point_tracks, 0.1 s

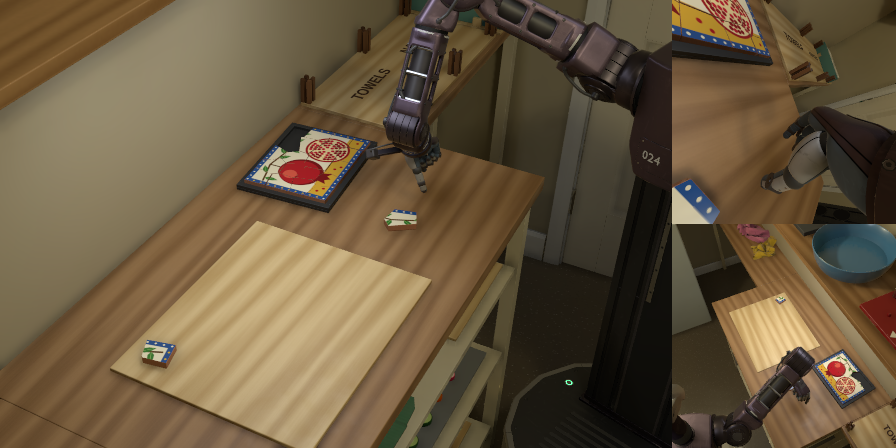R 173 -94 1926, 29 78 56, 7 -60 80, 38, tips 12 5 105, 12 74 106, 5 36 62, -9 34 56, -18 33 50. Base. Camera 1138, 1 -80 -60
0: (407.2, 125.4, 1.859)
1: (421.9, 184.1, 1.903)
2: (422.0, 167.7, 1.949)
3: (0.012, 0.005, 0.105)
4: (0.012, 0.074, 0.106)
5: (0.005, 0.036, 0.062)
6: (-0.009, 0.034, 0.056)
7: (-0.018, 0.033, 0.050)
base: (0.000, 0.000, 0.000)

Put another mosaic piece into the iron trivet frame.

0: (406.4, 126.4, 1.857)
1: (421.2, 185.1, 1.901)
2: (421.3, 168.5, 1.947)
base: (0.047, 0.013, 0.002)
